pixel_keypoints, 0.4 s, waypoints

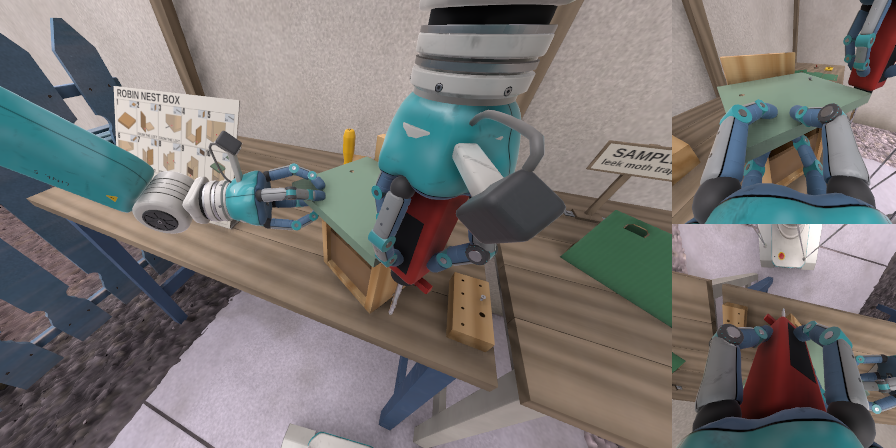R 73 19 213, 0 75 66, -58 -54 61, 34, tips 0 -24 122, 22 0 122, 0 23 122, -26 0 122. L -27 -39 338, 100 -4 6, 5 -5 -100, 17, tips 0 18 122, 19 0 122, 0 -13 123, -13 0 122. Base. Head 12 42. Camera 1244, 0 -74 -67

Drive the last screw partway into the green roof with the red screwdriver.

R686328442632563479597521450t500539469i453500452m503452451r550500450 L401464500481458521482461477t500467475i454498444m500544438r543499440 B500500500
